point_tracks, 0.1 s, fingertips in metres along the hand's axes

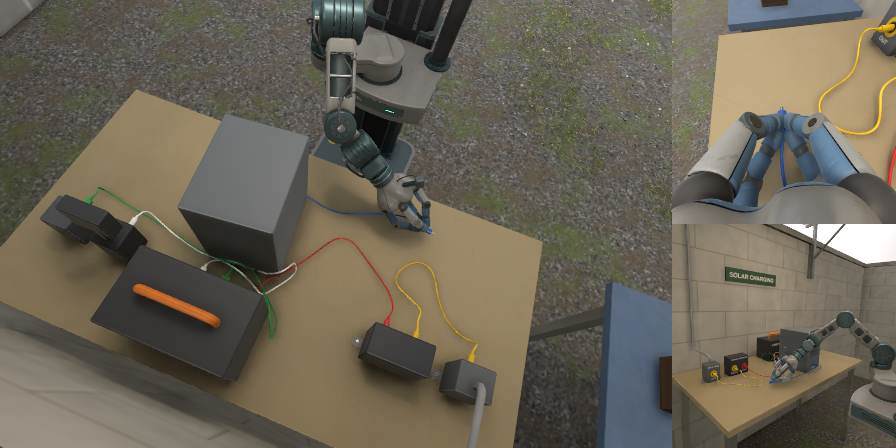R 222 -1 970, 64 66 39, -77 56 31, 4, tips 0 -9 160, 9 0 160, 0 14 156, -14 0 156. Base. Camera 922, 9 -42 -90
0: (393.3, 190.5, 0.924)
1: (423.8, 220.1, 0.967)
2: (416.2, 225.1, 0.974)
3 thumb: (0.000, -0.009, 0.160)
4 index: (0.009, 0.000, 0.160)
5 middle: (0.000, 0.014, 0.156)
6 ring: (-0.014, 0.000, 0.156)
base: (0.000, 0.000, 0.000)

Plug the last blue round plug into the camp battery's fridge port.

0: (387.6, 185.6, 0.928)
1: (417.4, 216.5, 0.969)
2: (410.9, 220.7, 0.976)
3 thumb: (0.000, 0.004, 0.153)
4 index: (-0.010, 0.000, 0.149)
5 middle: (0.000, 0.006, 0.152)
6 ring: (-0.005, 0.000, 0.151)
